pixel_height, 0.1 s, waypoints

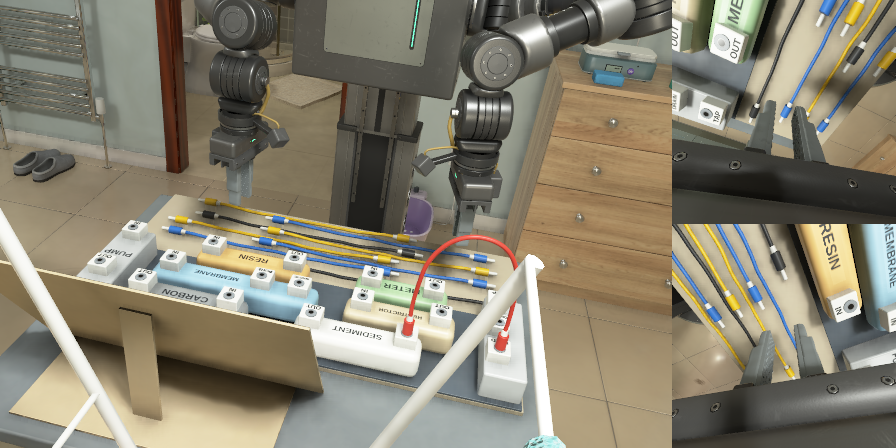R -122 520 911, 1 100 0, -41 0 -91, 23. L 251 520 833, 4 100 0, 1 0 100, 19. Base. Camera 648, 5 53 85, 100 -9 0

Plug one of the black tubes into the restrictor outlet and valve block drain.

R225186118507492516500 L440225118500508483500
